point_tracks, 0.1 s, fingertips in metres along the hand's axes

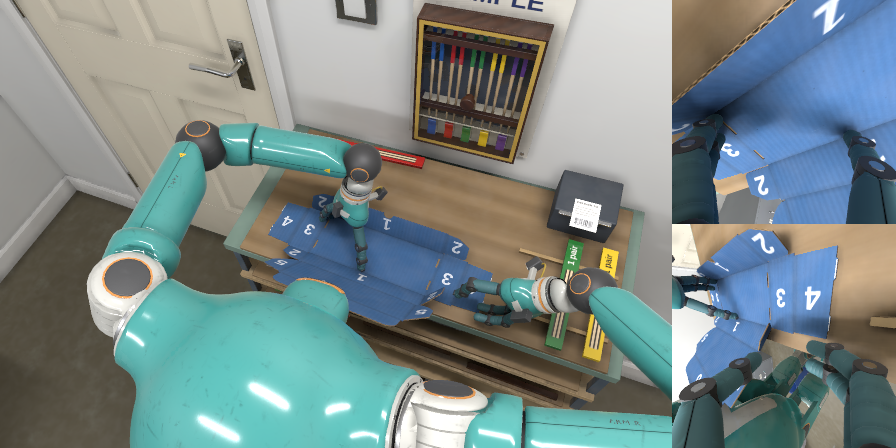R 257 149 997, -58 20 79, 71 58 39, 48, tips 0 -33 145, 12 32 146, -12 32 147. L 17 33 1151, -13 62 77, 49 72 -49, 126, tips 0 75 145, 12 -74 147, -12 -74 147. Base. Camera 1855, -9 -55 -83
0: (526.6, 296.3, 0.903)
1: (460.0, 292.2, 0.984)
2: (482.2, 311.2, 1.011)
3 thumb: (0.000, -0.033, 0.145)
4 index: (0.012, 0.032, 0.146)
5 middle: (-0.012, 0.032, 0.147)
10: (351.6, 202.4, 1.058)
11: (360.1, 263.6, 1.115)
12: (326.6, 214.5, 1.187)
13 thumb: (0.000, 0.075, 0.145)
14 index: (0.012, -0.074, 0.147)
15 middle: (-0.012, -0.074, 0.147)
base: (0.000, 0.000, 0.000)

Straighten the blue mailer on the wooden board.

0: (526.6, 296.2, 0.903)
1: (460.0, 292.1, 0.984)
2: (482.2, 311.1, 1.011)
10: (353.1, 198.7, 1.057)
11: (364.9, 259.6, 1.114)
12: (325.8, 213.7, 1.182)
13 thumb: (0.000, 0.076, 0.146)
14 index: (0.012, -0.076, 0.147)
